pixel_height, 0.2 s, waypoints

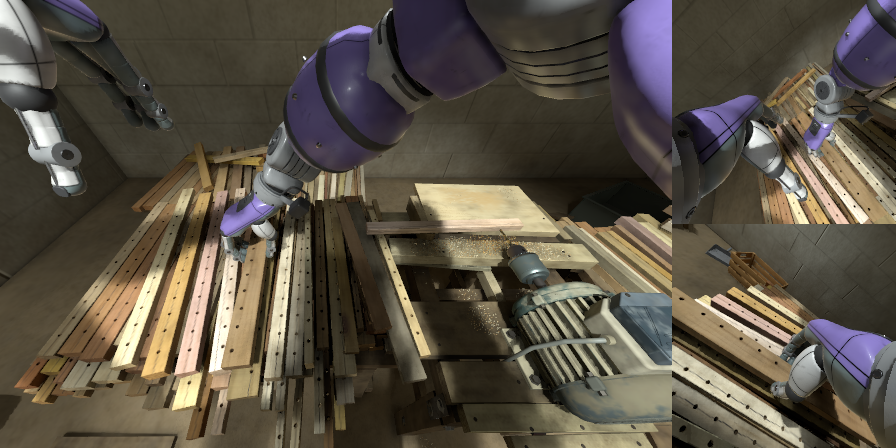R -157 351 271, 0 100 -2, -99 0 -14, 32, tips 15 23 124, 21 70 125, 4 70 125, -13 69 122. L -194 91 196, 0 100 0, 0 0 -100, 96, tips 15 12 123, 21 -106 124, 4 -106 125, -13 -107 122. Camera 386, 0 71 71, 100 0 0

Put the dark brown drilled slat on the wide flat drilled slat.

R258261009500500500486t502533488i499481495m500491497r500494498 L120141296
